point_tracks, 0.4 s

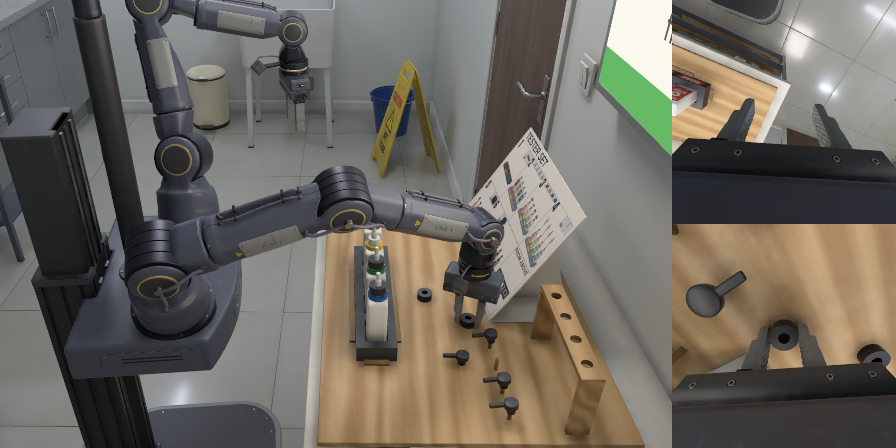R 278 199 1330, 0 85 53, -90 -23 36, 32. L -99 -254 1548, 0 85 53, -31 -51 80, 67. Base. Camera 907, 0 -85 -53
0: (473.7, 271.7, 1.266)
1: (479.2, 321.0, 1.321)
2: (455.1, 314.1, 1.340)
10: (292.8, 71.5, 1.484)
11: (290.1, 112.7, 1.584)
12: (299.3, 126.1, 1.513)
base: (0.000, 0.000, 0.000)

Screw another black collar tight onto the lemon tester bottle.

0: (469.8, 252.1, 1.249)
1: (472.9, 300.6, 1.310)
2: (453.6, 298.5, 1.316)
10: (292.8, 71.5, 1.484)
11: (290.1, 112.7, 1.583)
12: (299.4, 126.1, 1.513)
